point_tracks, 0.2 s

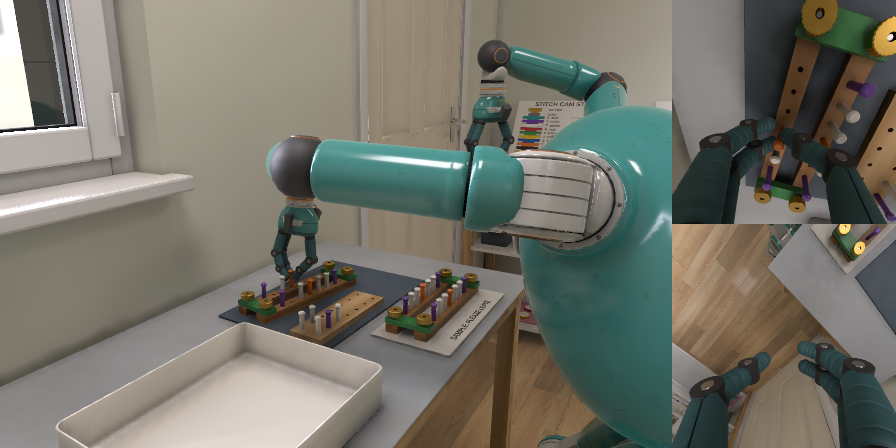R 367 -157 1264, 3 96 27, -97 9 -22, 29, tips 0 -24 145, 12 23 147, -12 23 147. L -87 103 1108, -9 97 23, 86 19 -48, 2, tips 0 5 144, 12 -17 147, -12 -12 147. Base. Camera 445, -2 -96 -27
0: (490.2, 106.4, 1.232)
1: (497.1, 156.9, 1.270)
2: (478.5, 158.2, 1.259)
3: (0.000, -0.024, 0.145)
4: (0.012, 0.023, 0.147)
5: (-0.012, 0.023, 0.147)
10: (297.8, 216.8, 1.080)
11: (297.9, 273.4, 1.103)
12: (289.2, 270.9, 1.114)
13: (0.000, 0.005, 0.144)
14: (0.012, -0.017, 0.147)
15: (-0.012, -0.012, 0.147)
base: (0.000, 0.000, 0.000)

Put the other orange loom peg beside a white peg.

0: (490.1, 106.4, 1.232)
1: (497.1, 156.9, 1.270)
2: (478.3, 158.2, 1.259)
3: (0.000, -0.023, 0.145)
10: (297.8, 218.1, 1.081)
11: (298.6, 274.9, 1.103)
12: (289.0, 272.1, 1.115)
13: (0.000, 0.010, 0.144)
14: (0.012, -0.021, 0.147)
15: (-0.012, -0.015, 0.147)
